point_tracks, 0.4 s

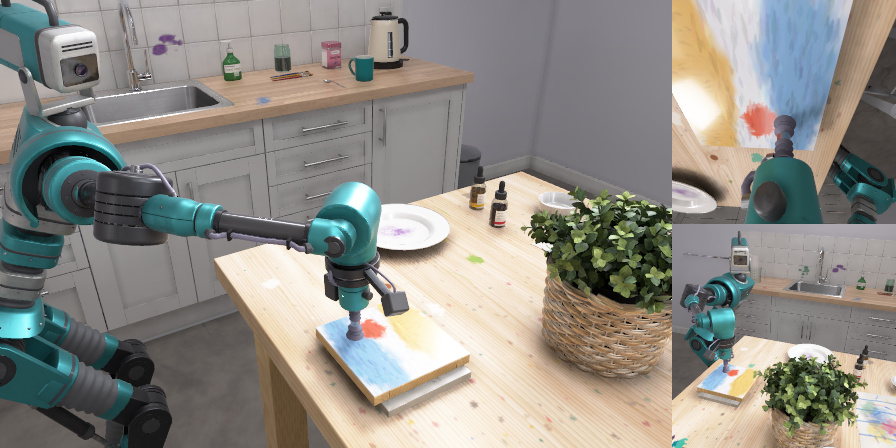R 27 153 727, 6 89 45, -71 36 -61, 0. Camera 502, -2 -88 -47
0: (351.2, 259.5, 0.673)
1: (359.9, 330.9, 0.733)
2: (349.9, 338.0, 0.721)

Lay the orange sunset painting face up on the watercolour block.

0: (351.9, 261.0, 0.673)
1: (369.5, 325.4, 0.747)
2: (339.5, 346.5, 0.710)
